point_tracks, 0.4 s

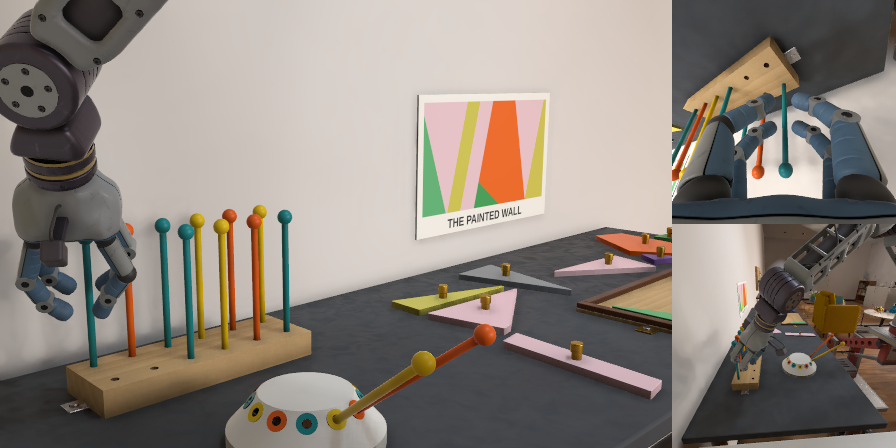R -254 70 752, -9 77 63, -98 3 -18, 17, tips 18 -17 147, 18 16 146, -18 17 146, -18 -17 146. Base. Camera 326, 0 -98 -18
0: (66.3, 197.5, 0.676)
1: (101.8, 291.4, 0.755)
2: (63.2, 293.3, 0.748)
3: (0.018, -0.017, 0.147)
4: (0.018, 0.016, 0.146)
5: (-0.018, 0.017, 0.146)
6: (-0.018, -0.017, 0.146)
base: (0.000, 0.000, 0.000)

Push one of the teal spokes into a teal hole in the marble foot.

0: (69.7, 209.4, 0.697)
1: (105.1, 299.4, 0.776)
2: (67.1, 301.7, 0.769)
